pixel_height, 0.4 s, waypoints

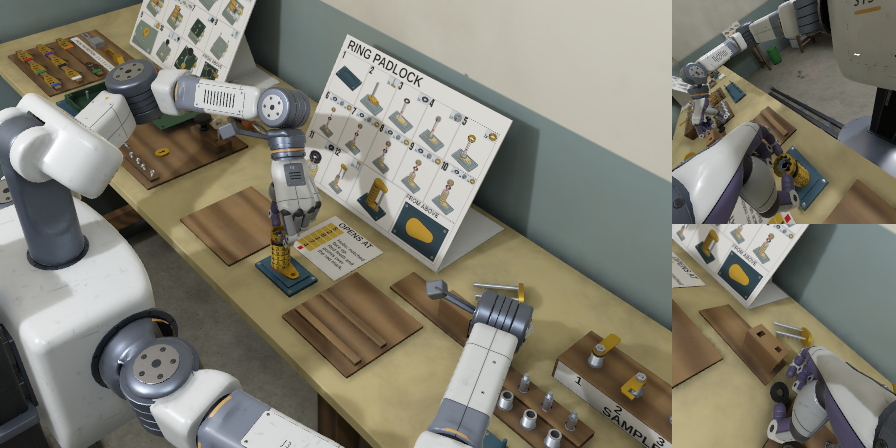R 246 942 812, -14 99 8, 52 0 86, 25, tips 16 19 106, 16 74 107, 7 44 75, -10 40 66, -21 39 60. L -85 870 1005, -15 99 -5, -37 -1 93, 17, tips 17 -25 106, 17 -69 108, 6 -45 66, -10 -42 59, -21 -41 53. Base. Camera 952, 1 64 77, 100 -1 0

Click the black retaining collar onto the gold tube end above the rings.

R478353000500503500499t499500500i500500500m500500500r500500500l500500500 L280238076500500500496t500498499i500503499m500500500r500500500l500500500 B500500500
